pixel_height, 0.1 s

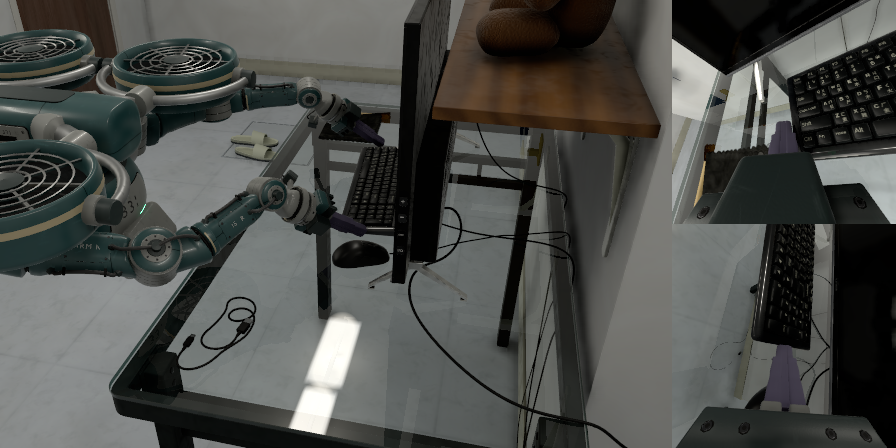R 40 692 1072, 73 57 37, 65 -76 -10, 0. L 102 690 1478, 75 64 19, -14 43 -89, 0. Camera 713, 0 53 85, 100 1 0

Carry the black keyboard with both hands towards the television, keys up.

R357229023502499500501 L379139026499502500501
